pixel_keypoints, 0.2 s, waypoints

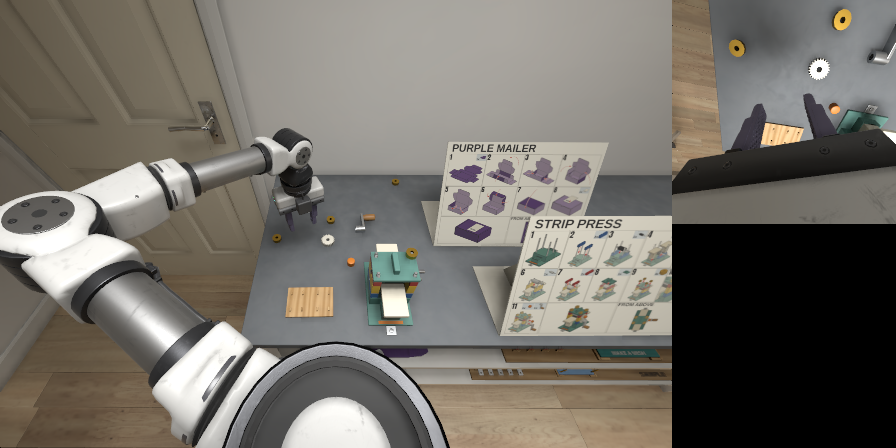R -88 -5 705, 0 64 77, 91 -32 27, 50. Base. Head 0 50. Camera 670, 0 -64 -77

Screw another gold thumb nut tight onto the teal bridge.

R450446526446506513466484532 B500500500
